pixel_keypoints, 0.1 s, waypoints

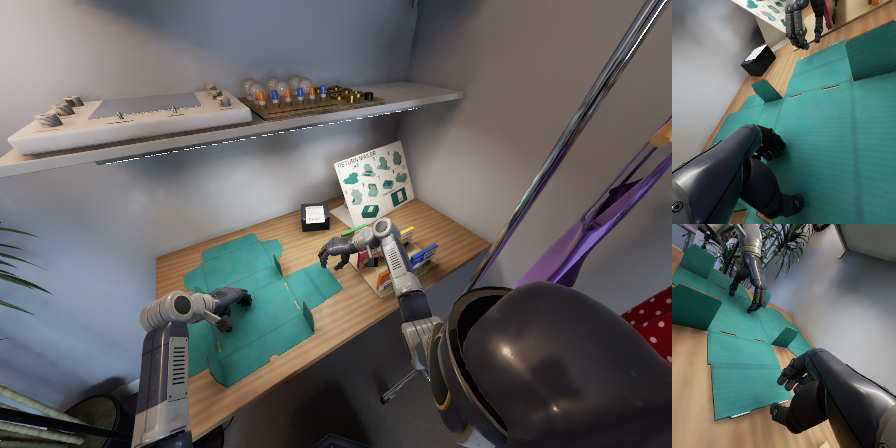R -18 145 782, -29 71 64, -95 -30 -10, 26, tips 15 26 124, 21 67 125, 4 67 125, -12 68 122, -28 70 109. L -292 272 668, -1 77 64, -32 60 -73, 66, tips 15 -7 124, 21 -91 125, 5 -84 124, -12 -86 122, -28 -88 109. Base. Camera 652, 0 -77 -64

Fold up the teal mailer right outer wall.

R504527503501564503486557502t500500501i500500500m500500500l500501500 L391606517396656523409626503t500481498i500511500m500503500r500499500l500500500 B500500500
